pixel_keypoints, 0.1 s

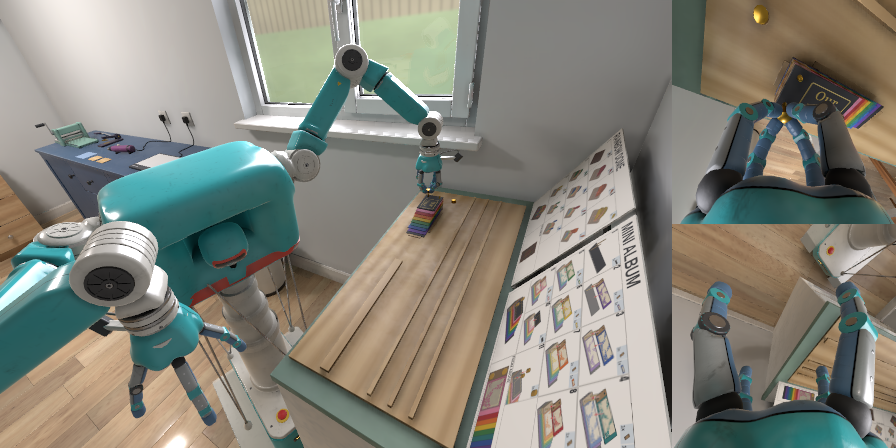R -205 216 452, 12 82 56, 79 -41 45, 126, tips 0 -73 123, 72 0 123, 0 72 123, -72 0 123. L 308 -117 1056, 13 82 56, 61 38 -70, 10, tips 0 13 122, 12 0 122, 0 -11 122, -12 0 122. Base. Camera 611, -13 -82 -56

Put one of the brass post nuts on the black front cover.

R321642500 L592398502593449506589446499t500488493i482502489m500519488r518502489 B500500500
